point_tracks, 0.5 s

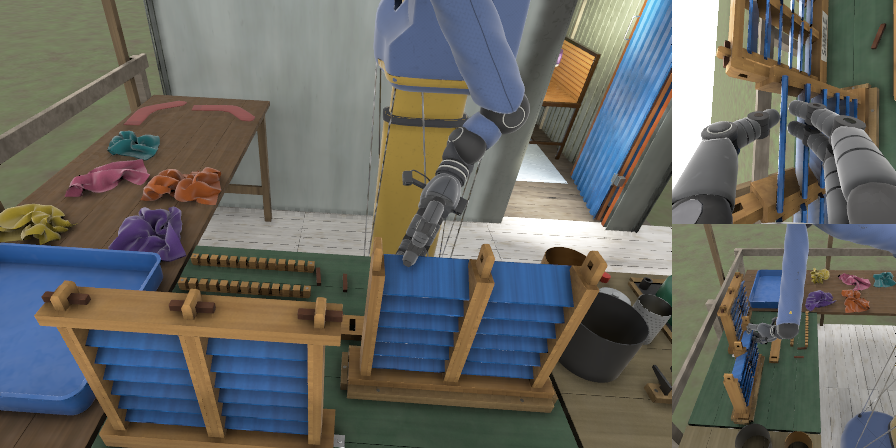R 136 62 752, -48 84 -27, 2 31 95, 10, tips 0 -17 177, 15 15 177, -15 16 178. Base. Camera 1613, 4 -80 -59
0: (435.7, 203.2, 0.784)
1: (410.0, 254.8, 0.737)
2: (407.5, 258.6, 0.766)
3: (0.000, -0.017, 0.177)
4: (0.015, 0.015, 0.177)
5: (-0.015, 0.016, 0.178)
base: (0.000, 0.000, 0.000)

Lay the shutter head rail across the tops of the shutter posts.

0: (428.8, 180.4, 0.804)
1: (404.1, 230.3, 0.760)
2: (401.7, 234.8, 0.792)
3: (0.000, -0.019, 0.176)
4: (0.015, 0.017, 0.177)
5: (-0.015, 0.017, 0.178)
